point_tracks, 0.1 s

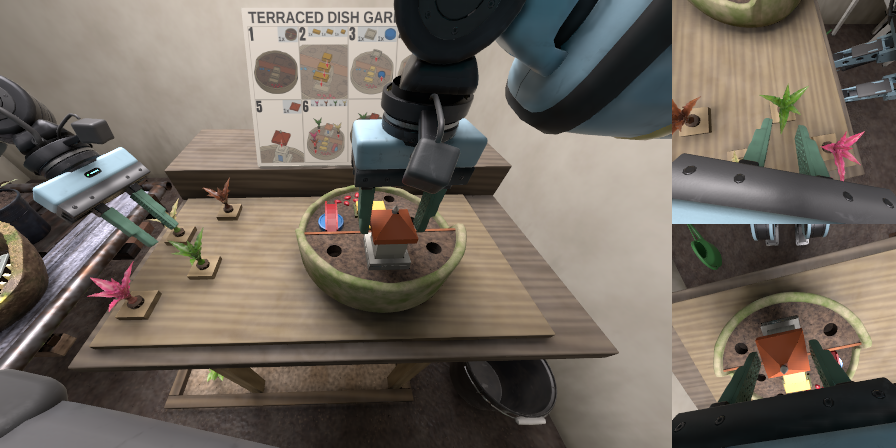R 73 -3 289, 0 69 73, -100 3 -2, 62. L -289 11 365, 54 71 46, -32 68 -66, 30. Base. Head 9 46. Camera 378, 0 -69 -72
0: (415.9, 127.9, 0.202)
1: (423.4, 219.8, 0.290)
2: (359.9, 221.6, 0.288)
10: (79.7, 169.7, 0.311)
11: (144.1, 241.0, 0.349)
12: (170.3, 219.4, 0.382)
base: (0.000, 0.000, 0.000)
head: (0.156, 0.805)

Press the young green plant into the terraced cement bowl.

0: (419.5, 118.8, 0.196)
1: (428.3, 215.3, 0.284)
2: (358.9, 217.3, 0.282)
10: (84.4, 174.2, 0.315)
11: (147.9, 243.9, 0.352)
12: (173.5, 222.3, 0.386)
